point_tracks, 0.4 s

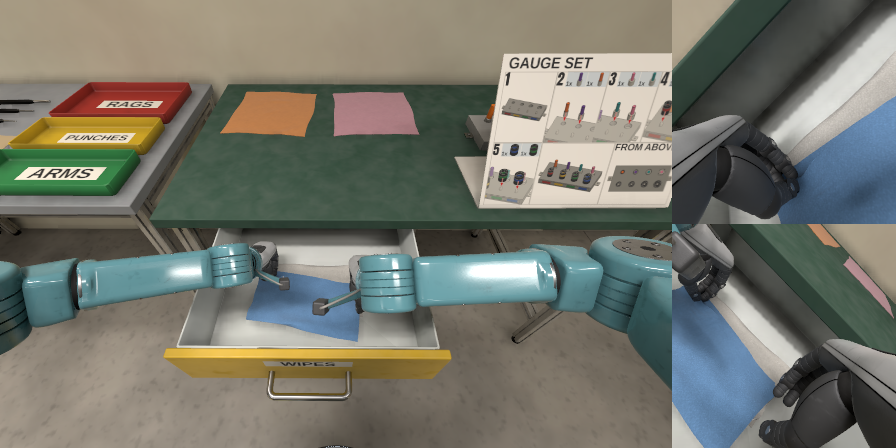R 45 145 566, 0 73 68, -3 -68 73, 28, tips 15 25 124, 21 68 125, 4 68 125. L -156 124 689, 0 68 74, -4 73 -68, 0, tips 16 -45 121, 21 -57 124, 4 -56 123. Base. Head 0 49. Camera 1311, 0 -66 -75
0: (361.7, 256.8, 0.485)
1: (358.9, 307.6, 0.549)
2: (356.7, 286.5, 0.584)
3: (0.015, 0.025, 0.124)
4: (0.021, 0.068, 0.125)
5: (0.004, 0.068, 0.125)
10: (260.4, 243.6, 0.601)
11: (269.0, 278.5, 0.682)
12: (270.6, 271.4, 0.696)
13: (0.016, -0.045, 0.121)
14: (0.021, -0.057, 0.124)
15: (0.004, -0.056, 0.123)
base: (0.000, 0.000, 0.000)
head: (0.001, 0.851)

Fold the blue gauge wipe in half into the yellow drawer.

0: (361.7, 253.6, 0.484)
1: (358.7, 303.6, 0.550)
2: (356.7, 283.4, 0.584)
3: (0.015, 0.027, 0.124)
4: (0.021, 0.066, 0.125)
10: (259.7, 242.3, 0.595)
11: (268.0, 279.5, 0.673)
12: (270.4, 268.9, 0.693)
13: (0.015, -0.032, 0.124)
14: (0.021, -0.062, 0.125)
15: (0.004, -0.063, 0.125)
